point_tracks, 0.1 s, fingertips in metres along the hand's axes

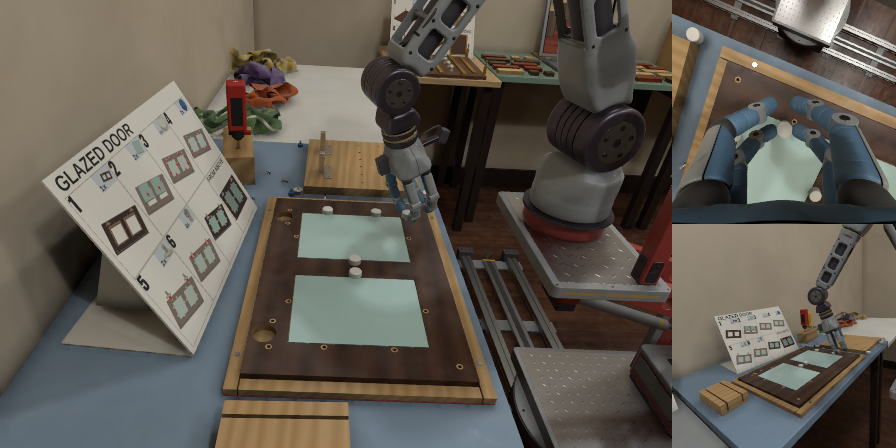R 150 -34 934, 26 74 62, 40 50 -77, 13, tips 19 -14 147, 18 15 146, -18 16 147, -18 -16 147. Base. Camera 1356, 5 -85 -53
0: (403.0, 153.2, 0.859)
1: (409.5, 201.3, 0.946)
2: (418.5, 209.5, 0.921)
3 thumb: (0.019, -0.014, 0.147)
4 index: (0.018, 0.015, 0.146)
5 middle: (-0.018, 0.016, 0.147)
6 ring: (-0.018, -0.016, 0.147)
base: (0.000, 0.000, 0.000)

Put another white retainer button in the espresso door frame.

0: (400.4, 162.5, 0.848)
1: (407.1, 210.5, 0.935)
2: (416.3, 219.1, 0.909)
4 index: (0.018, 0.015, 0.147)
5 middle: (-0.018, 0.008, 0.144)
6 ring: (-0.018, -0.008, 0.144)
